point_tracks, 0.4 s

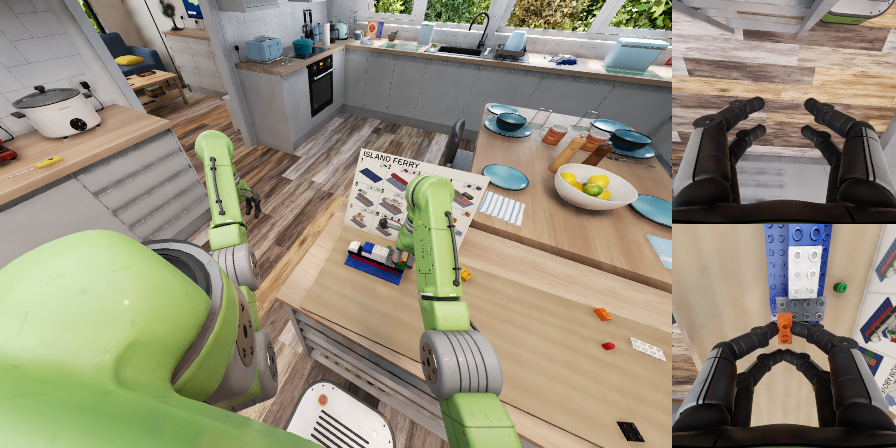R 197 105 661, 0 67 75, 42 -68 60, 9, tips 19 -11 146, 18 14 145, -18 4 145, -18 -6 146. L -294 -14 731, 0 66 75, -42 68 -60, 43, tips 18 30 146, 18 -29 146, -18 -30 146, -18 30 147. Base. Camera 684, 0 -66 -75
0: (412.1, 233.0, 0.571)
1: (400.5, 262.5, 0.652)
2: (402.8, 254.9, 0.669)
3: (0.019, -0.011, 0.146)
4: (0.018, 0.014, 0.145)
5: (-0.018, 0.004, 0.145)
6: (-0.018, -0.006, 0.146)
10: (232.2, 190.2, 0.641)
11: (238.2, 225.3, 0.712)
12: (251.1, 212.4, 0.750)
13: (0.018, 0.030, 0.146)
14: (0.018, -0.029, 0.146)
15: (-0.018, -0.030, 0.146)
16: (-0.018, 0.030, 0.147)
base: (0.000, 0.000, 0.000)

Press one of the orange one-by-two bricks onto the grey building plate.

0: (408.7, 233.9, 0.577)
1: (397.8, 261.7, 0.661)
2: (399.5, 256.5, 0.673)
3: (0.019, 0.014, 0.131)
4: (0.018, -0.022, 0.124)
5: (-0.018, -0.031, 0.120)
6: (-0.018, 0.030, 0.121)
14: (0.018, -0.030, 0.146)
15: (-0.018, -0.029, 0.146)
16: (-0.018, 0.030, 0.146)
